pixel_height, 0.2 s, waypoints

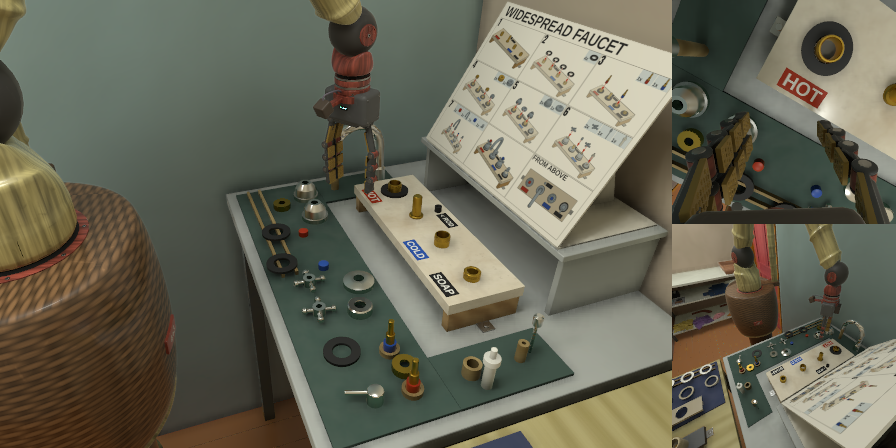R 27 495 919, 0 100 0, 79 0 -61, 70. Camera 599, 0 55 84, 100 1 0

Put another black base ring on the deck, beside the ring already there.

R341180100500482501500
